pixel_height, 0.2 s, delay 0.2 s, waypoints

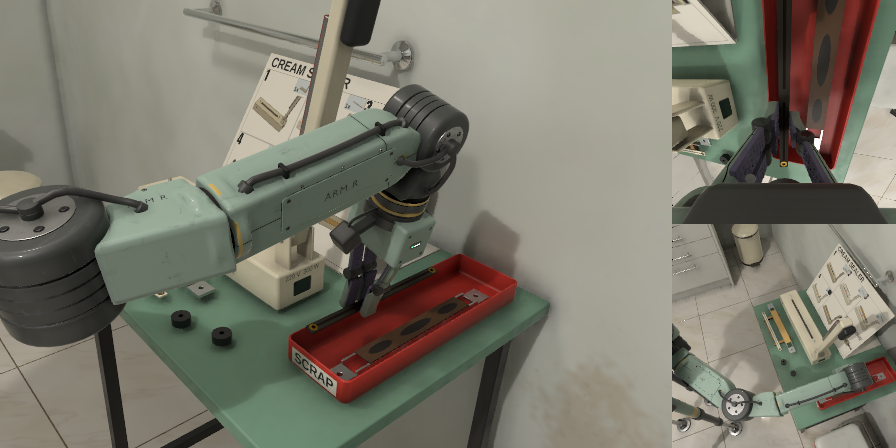R 56 409 622, -17 97 19, 65 25 -72, 12. Base. Camera 477, 2 44 90, 100 -5 0

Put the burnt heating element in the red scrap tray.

R362309049500500500488 B500500500
